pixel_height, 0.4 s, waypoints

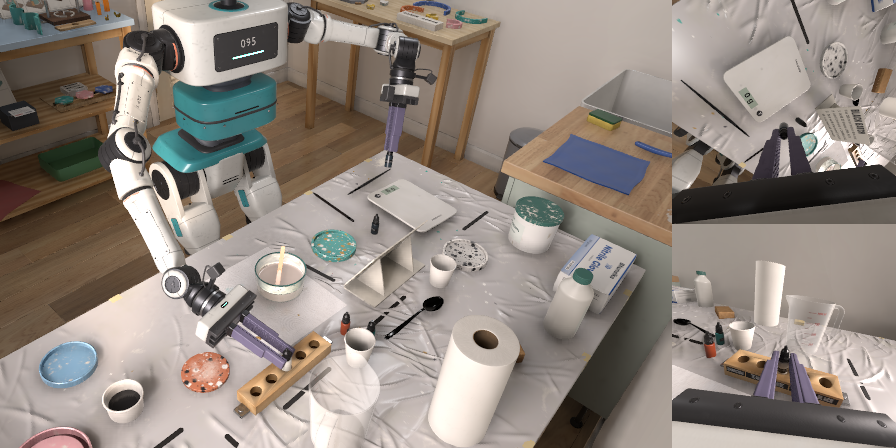R -37 849 695, 84 26 -47, -49 0 -87, 19. L 206 717 1325, -7 90 -42, 37 -37 -85, 14. Base. Camera 903, 5 60 80, 100 -8 0

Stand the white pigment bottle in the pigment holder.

R283359044500500500494 L390146186500500500496 B500500500
